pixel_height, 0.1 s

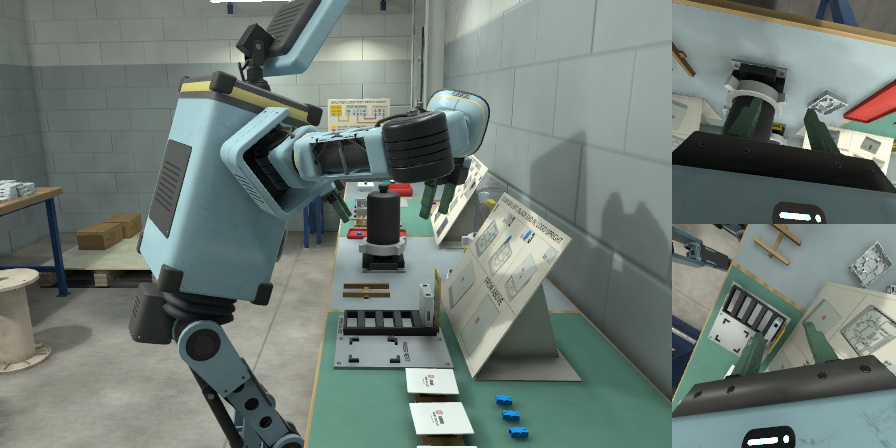R 210 252 1115, -18 97 18, 73 1 68, 56. L 27 366 1562, 52 85 -6, 12 0 99, 60. Base. Camera 506, 0 24 97, 100 1 0

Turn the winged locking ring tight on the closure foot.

done
